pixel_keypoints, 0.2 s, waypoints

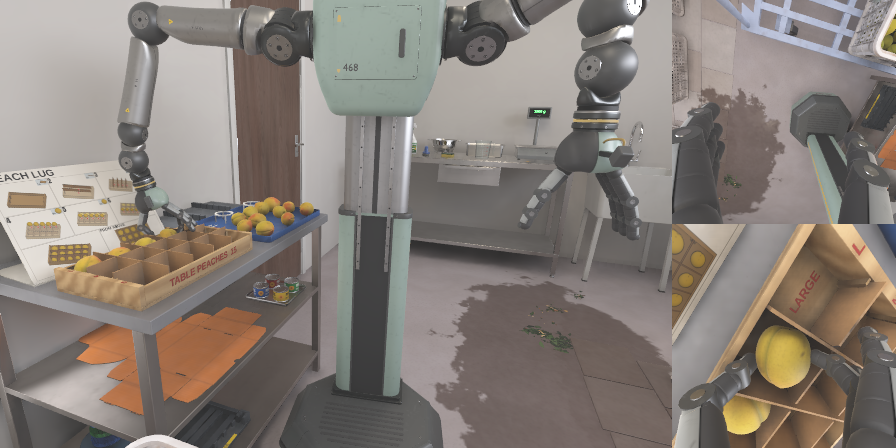R -515 30 1176, 24 90 35, 92 -33 22, 53, tips 0 -37 145, 23 82 144, 0 34 146, -23 77 145. L 389 -2 629, -2 96 27, -98 -7 17, 126, tips 0 76 145, 23 -74 147, 0 -74 147, -23 -74 147. Base. Camera 421, 2 -96 -27

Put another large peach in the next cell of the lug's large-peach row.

R315459500317520499344506501t500499500i500500500m500501500r500500500 L751386500689493500786502500 B500500500
